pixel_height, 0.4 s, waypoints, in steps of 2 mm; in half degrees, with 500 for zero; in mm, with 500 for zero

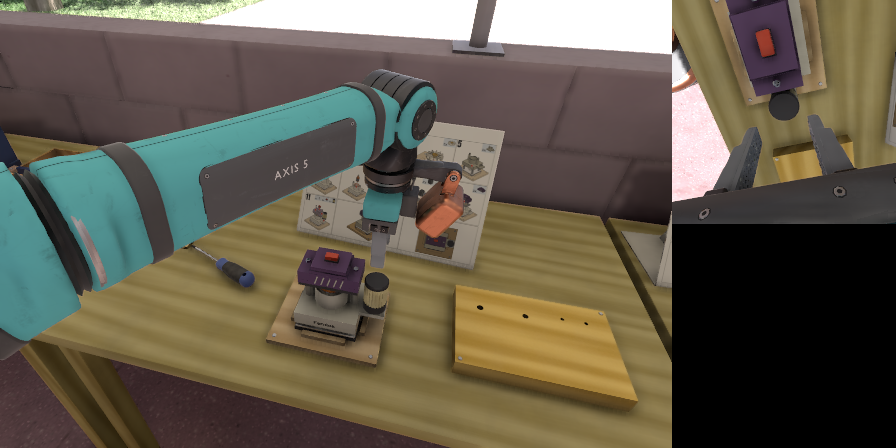R 75 399 467, 1 100 0, 25 0 97, 48. Camera 1434, 1 60 80, 100 -1 0

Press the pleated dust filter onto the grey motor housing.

done
